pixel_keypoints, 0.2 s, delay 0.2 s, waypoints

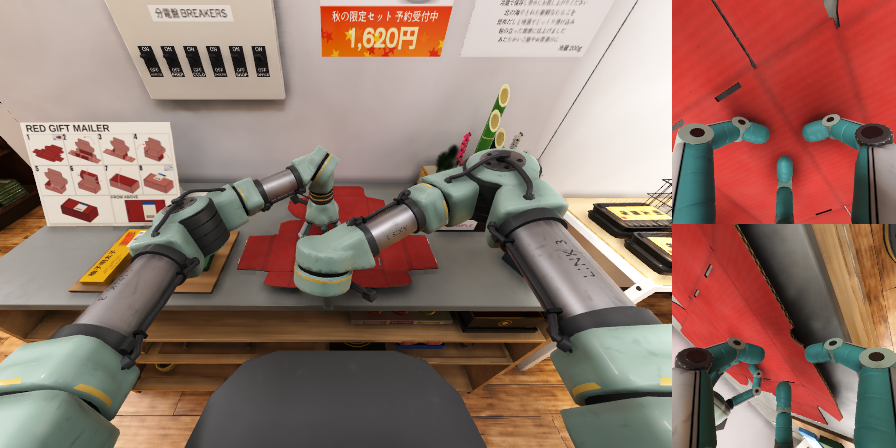R -17 119 552, 0 27 96, -86 49 -14, 48, tips 0 -31 133, 29 17 133, -27 15 133. L -36 44 695, 0 73 68, 0 -68 73, 39, tips 0 30 130, 23 -13 129, -23 -12 129. Base. Head 0 42. Camera 497, 0 -74 -67

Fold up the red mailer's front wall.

R490557505501557503482574507t500500500i490494497m501500500 L485479511487514512487539501t500501502i503498502m497497503 B500500500
